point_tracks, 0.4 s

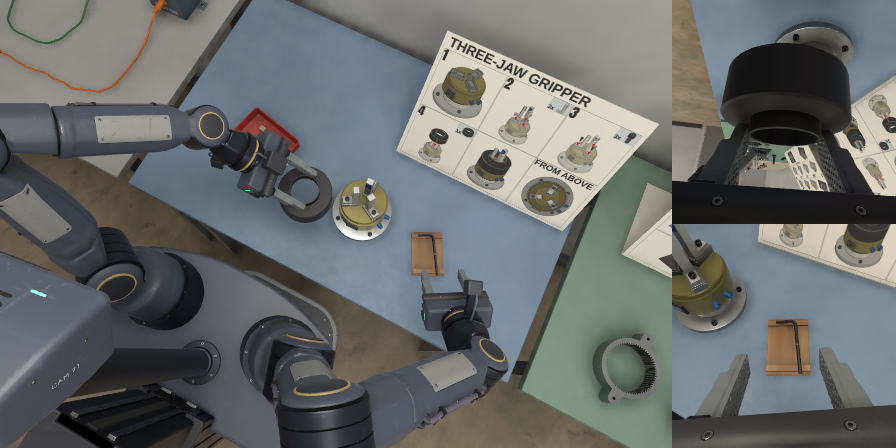R 204 102 891, -3 -49 87, 100 -5 0, 59. L -62 -69 897, 70 39 60, 31 -92 25, 59. Base. Camera 1915, 0 -26 -96
0: (458.6, 319.2, 0.786)
1: (421.5, 277.8, 0.890)
2: (463.2, 275.7, 0.891)
10: (252.1, 157.3, 0.825)
11: (309.2, 168.8, 0.906)
12: (295.8, 205.9, 0.887)
base: (0.000, 0.000, 0.000)

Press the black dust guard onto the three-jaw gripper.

0: (460.3, 328.9, 0.760)
1: (421.6, 285.1, 0.864)
2: (464.6, 282.7, 0.864)
10: (295.6, 140.1, 0.780)
11: (351.2, 158.7, 0.858)
12: (337.9, 192.2, 0.841)
